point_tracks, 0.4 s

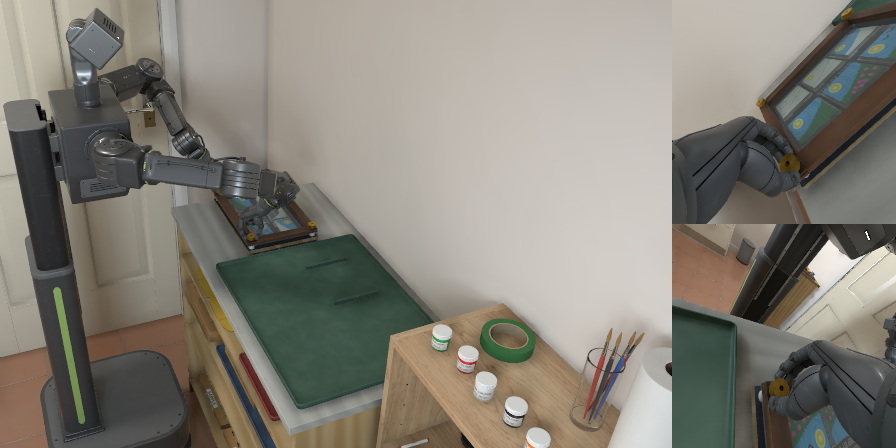R -253 36 2030, -5 85 52, -97 -16 16, 19, tips 12 23 104, 20 54 105, 5 55 104, -9 34 53, -17 32 48. L -389 -117 2263, -6 85 52, -91 16 -37, 17, tips 13 -24 104, 20 -54 104, 4 -53 103, -8 -34 53, -18 -33 48. Base. Camera 2000, 6 -85 -52
0: (249.7, 199.9, 1.968)
1: (256.4, 236.0, 2.027)
2: (244.0, 233.9, 2.033)
3: (0.012, 0.023, 0.104)
4: (0.020, 0.054, 0.105)
5: (0.005, 0.055, 0.104)
6: (-0.009, 0.034, 0.053)
7: (-0.017, 0.032, 0.048)
10: (216.8, 155.0, 2.201)
11: (212.2, 188.5, 2.256)
12: (223.2, 186.9, 2.270)
13: (0.013, -0.024, 0.104)
14: (0.020, -0.054, 0.104)
15: (0.004, -0.053, 0.103)
16: (-0.008, -0.034, 0.053)
17: (-0.018, -0.033, 0.048)
base: (0.000, 0.000, 0.000)

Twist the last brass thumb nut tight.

0: (249.8, 199.5, 1.968)
1: (251.9, 236.3, 2.023)
2: (248.4, 232.8, 2.038)
3: (0.017, 0.056, 0.089)
4: (0.018, 0.040, 0.100)
5: (0.005, 0.043, 0.099)
6: (-0.009, 0.034, 0.050)
7: (-0.017, 0.032, 0.045)
10: (216.8, 154.9, 2.201)
11: (215.0, 186.8, 2.267)
12: (220.8, 188.4, 2.260)
13: (0.016, -0.055, 0.090)
14: (0.018, -0.039, 0.099)
15: (0.004, -0.041, 0.098)
16: (-0.008, -0.034, 0.050)
17: (-0.017, -0.033, 0.045)
